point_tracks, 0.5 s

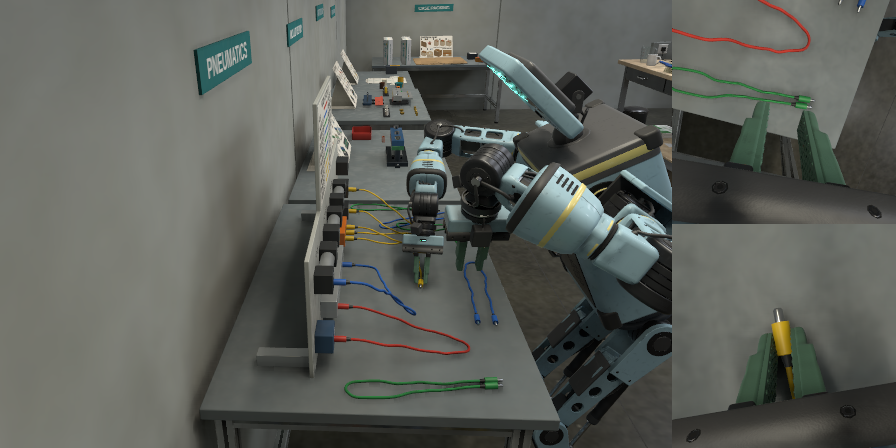R 235 153 1488, -7 99 -11, -98 -6 17, 13. L 252 74 1019, 1 78 62, 100 -1 -1, 26. Base. Camera 761, -2 -91 -40
0: (422.4, 235.2, 1.501)
1: (426.0, 278.8, 1.485)
2: (413.8, 277.9, 1.491)
10: (478.0, 211.4, 0.944)
11: (480.5, 261.9, 1.019)
12: (456.4, 262.0, 1.019)
base: (0.000, 0.000, 0.000)

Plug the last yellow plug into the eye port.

0: (423.2, 213.0, 1.481)
1: (423.7, 256.8, 1.467)
2: (416.3, 256.2, 1.471)
10: (477.9, 211.4, 0.944)
11: (480.4, 261.9, 1.019)
12: (456.2, 262.0, 1.019)
